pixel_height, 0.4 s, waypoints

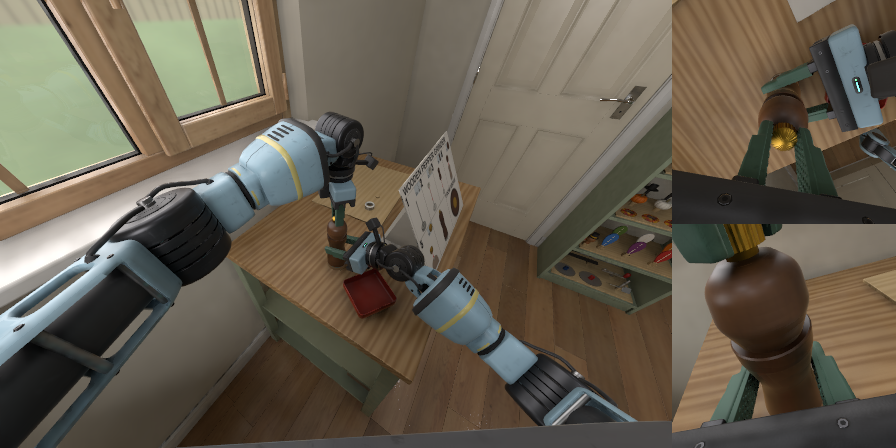R -2 486 424, -76 33 55, 59 0 81, 46. L 4 379 420, -1 100 0, 26 0 -97, 23. Base. Camera 567, 0 69 72, 100 0 0

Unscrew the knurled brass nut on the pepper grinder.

R334243080500500500490 L337216189501398500477 B500500500
